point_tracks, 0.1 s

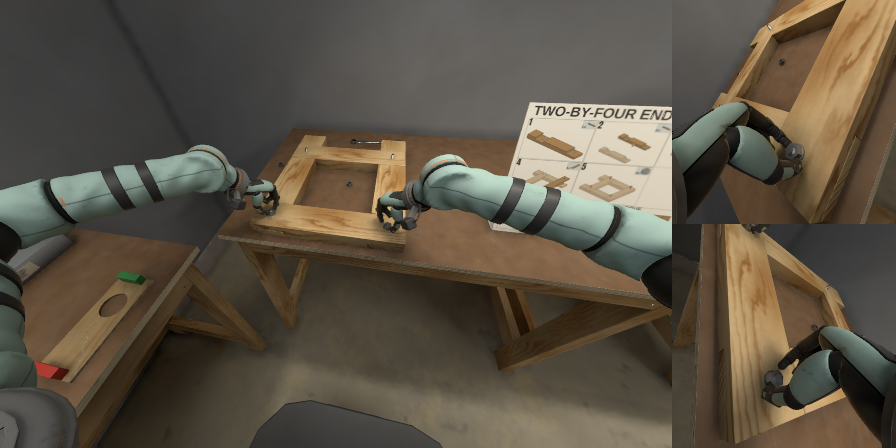R 127 -1 555, 4 68 73, -57 -59 58, 15, tips 13 20 105, 12 59 105, 6 36 62. L -177 -38 604, 3 68 73, -61 59 -53, 7, tips 11 -25 103, 13 -53 104, 5 -37 60. Base. Camera 462, -3 -68 -74
0: (393.4, 183.7, 0.467)
1: (391.4, 227.1, 0.545)
2: (381.4, 218.7, 0.565)
3: (0.013, 0.020, 0.105)
4: (0.012, 0.059, 0.105)
5: (0.006, 0.036, 0.062)
10: (256.4, 171.2, 0.517)
11: (265.4, 211.8, 0.597)
12: (273.0, 206.2, 0.612)
13: (0.011, -0.025, 0.103)
14: (0.013, -0.053, 0.104)
15: (0.005, -0.037, 0.060)
base: (0.000, 0.000, 0.000)

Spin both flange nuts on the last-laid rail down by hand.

0: (394.0, 183.6, 0.468)
1: (393.2, 225.2, 0.549)
2: (379.8, 220.1, 0.562)
5: (0.006, 0.037, 0.061)
10: (256.6, 171.7, 0.517)
11: (266.9, 213.9, 0.593)
12: (272.9, 204.5, 0.617)
13: (0.013, -0.018, 0.105)
14: (0.013, -0.059, 0.106)
15: (0.005, -0.037, 0.061)
